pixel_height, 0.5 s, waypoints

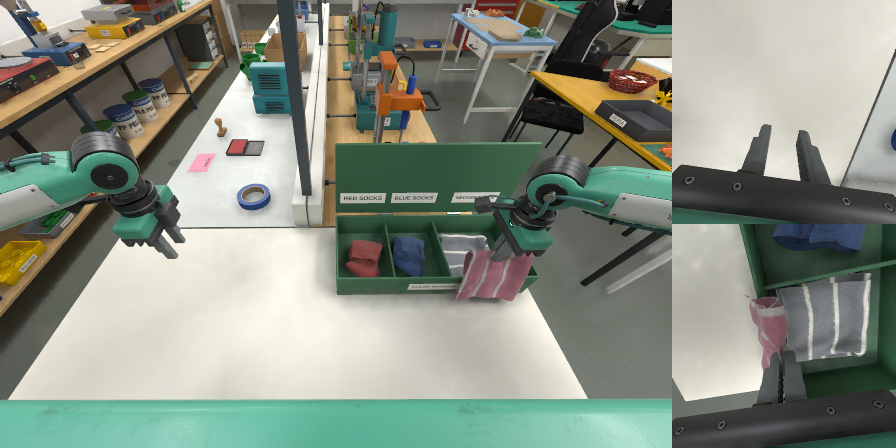R 365 482 330, 0 100 0, 0 0 100, 3. L -338 434 319, 0 100 1, 0 -1 100, 29. Base. Head 0 49. Camera 631, 0 75 66, 100 0 0

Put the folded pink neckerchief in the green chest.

R476247090501500501497 L173245197500500500500 B500500500
